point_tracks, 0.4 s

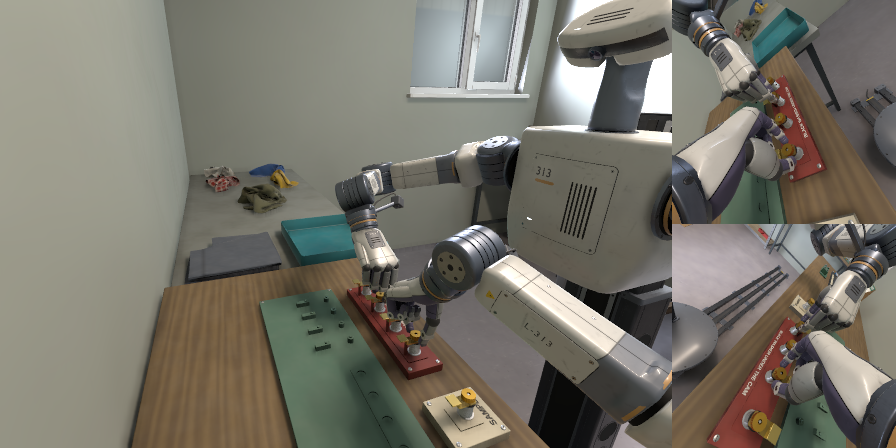R 96 147 741, -1 94 35, 41 33 -85, 12, tips 15 28 124, 15 66 126, 7 43 67, -10 41 59, -22 40 53. L 143 193 615, 0 94 34, 41 31 -86, 11, tips 15 -28 124, 15 -65 125, 7 -44 66, -9 -40 60, -22 -40 55. Base. Camera 457, 0 -94 -35
0: (382.9, 240.0, 0.699)
1: (375.8, 287.8, 0.755)
2: (383.5, 295.1, 0.728)
3: (0.015, 0.028, 0.124)
4: (0.015, 0.066, 0.126)
5: (0.007, 0.043, 0.067)
6: (-0.010, 0.041, 0.059)
7: (-0.022, 0.040, 0.053)
10: (421.4, 270.8, 0.575)
11: (420.9, 336.2, 0.602)
12: (410.1, 326.0, 0.629)
13: (0.015, -0.028, 0.124)
14: (0.015, -0.065, 0.125)
15: (0.007, -0.044, 0.066)
16: (-0.009, -0.040, 0.060)
17: (-0.022, -0.040, 0.055)
base: (0.000, 0.000, 0.000)

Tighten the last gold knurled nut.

0: (382.8, 239.8, 0.698)
1: (372.9, 289.6, 0.746)
2: (387.1, 293.1, 0.734)
4: (0.014, 0.065, 0.125)
5: (0.006, 0.044, 0.071)
6: (-0.010, 0.041, 0.064)
7: (-0.021, 0.039, 0.058)
10: (421.7, 270.3, 0.575)
11: (424.4, 332.8, 0.609)
12: (406.8, 327.8, 0.622)
13: (0.015, -0.028, 0.125)
14: (0.014, -0.066, 0.125)
15: (0.007, -0.042, 0.071)
16: (-0.010, -0.040, 0.064)
17: (-0.022, -0.040, 0.059)
